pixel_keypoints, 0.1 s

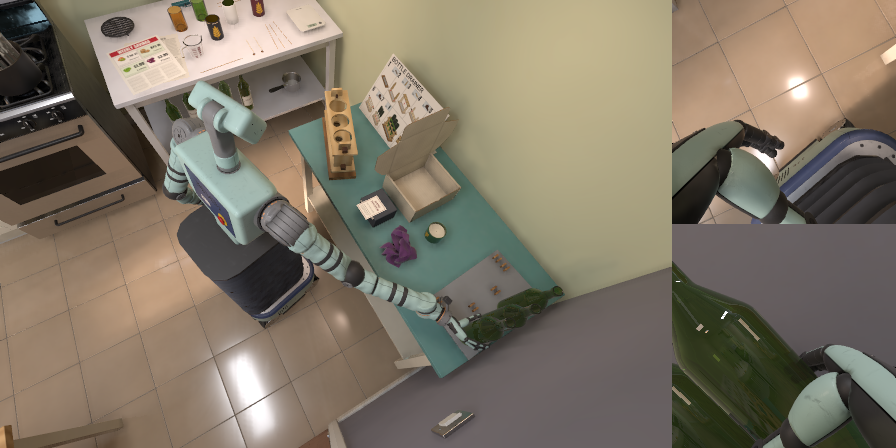R 498 363 1091, 100 -3 6, 5 90 -43, 81, tips 13 -11 103, 18 90 104, 3 90 105. L -536 -19 1724, 61 69 38, 46 9 -89, 81, tips 13 10 103, 18 -89 104, 3 -90 105. Base. Camera 2036, 4 -43 -90

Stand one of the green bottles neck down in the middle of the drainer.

R611660500642635500649681500t500500501i500499501m500500500 L383469500t500500500i500500500m500500500 B500500500
